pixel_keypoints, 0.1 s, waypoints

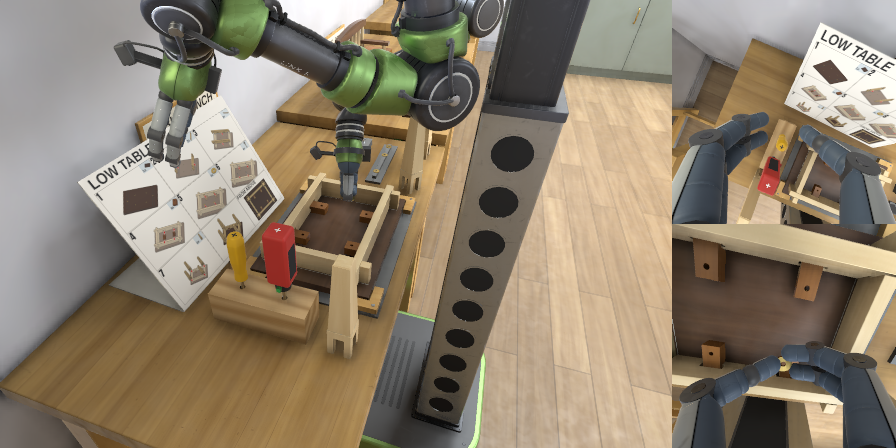R 28 -60 994, 0 78 62, 5 -62 78, 4, tips 0 -12 129, 12 6 129, -12 12 131. L -235 -111 619, -36 75 56, 1 -59 80, 33, tips 0 26 145, 12 -25 146, -12 -25 146. Base. Camera 1413, 0 -79 -61

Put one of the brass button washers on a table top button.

R513424436512498442512491438t500502499i500501500m500496498 L351266499343373496332395502t500499500i500501500m500501500 B500500500
